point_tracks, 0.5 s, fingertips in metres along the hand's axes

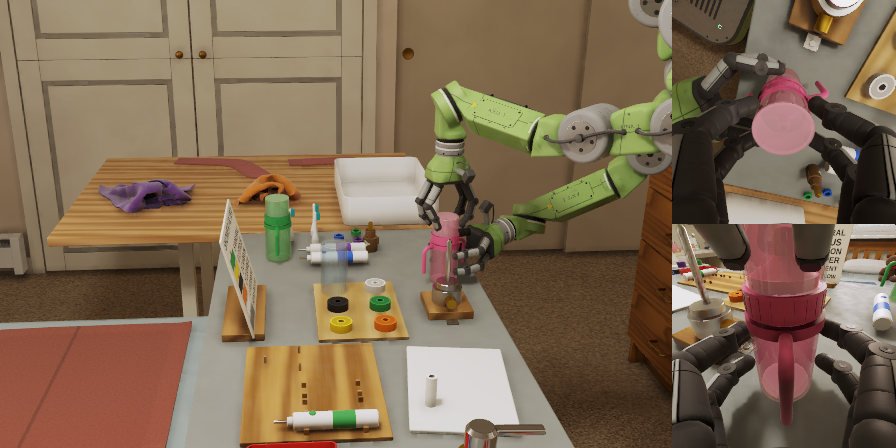R 240 72 1715, -83 33 -45, -55 -30 78, 61, tips 19 -38 146, 18 39 146, -18 39 146, -18 -38 146. L 234 -7 1682, 0 93 36, -93 13 -34, 43, tips 20 29 145, 18 -30 145, -18 -30 146, -18 29 146. Base. Camera 1517, 0 -94 -35
0: (486.2, 237.4, 1.769)
1: (457.8, 262.5, 1.683)
2: (433.3, 250.1, 1.746)
3 thumb: (0.019, -0.038, 0.146)
4 index: (0.018, 0.039, 0.146)
5 middle: (-0.018, 0.039, 0.146)
6 ring: (-0.018, -0.038, 0.146)
10: (447.7, 165.8, 1.640)
11: (431.6, 221.6, 1.672)
12: (457.4, 217.9, 1.693)
13 thumb: (0.020, 0.029, 0.145)
14 index: (0.018, -0.030, 0.145)
15 middle: (-0.018, -0.030, 0.146)
16 ring: (-0.018, 0.029, 0.146)
base: (0.000, 0.000, 0.000)

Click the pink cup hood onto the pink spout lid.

0: (489.1, 233.4, 1.787)
1: (466.4, 260.2, 1.690)
2: (433.9, 244.8, 1.771)
3 thumb: (0.019, -0.053, 0.147)
4 index: (0.018, 0.053, 0.147)
5 middle: (-0.018, 0.053, 0.146)
6 ring: (-0.018, -0.053, 0.147)
10: (448.4, 153.5, 1.631)
11: (428.6, 210.2, 1.660)
12: (461.5, 205.8, 1.687)
13 thumb: (0.018, 0.038, 0.146)
14 index: (0.018, -0.038, 0.146)
15 middle: (-0.018, -0.038, 0.146)
16 ring: (-0.018, 0.038, 0.146)
